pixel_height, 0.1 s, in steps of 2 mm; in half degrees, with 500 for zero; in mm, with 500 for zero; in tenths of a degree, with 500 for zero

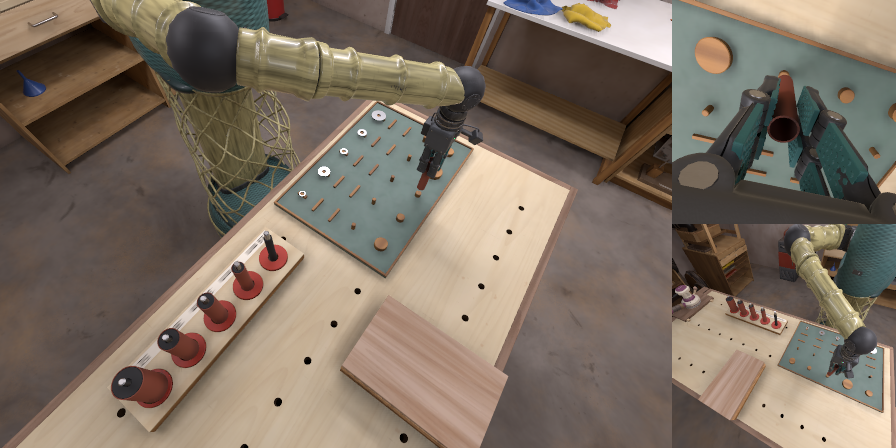R 276 654 575, 1 100 -1, -58 0 -81, 20. Base. Camera 1697, 3 86 51, 100 -4 0

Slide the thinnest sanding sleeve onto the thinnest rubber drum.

R425165524500500500498 B500500500
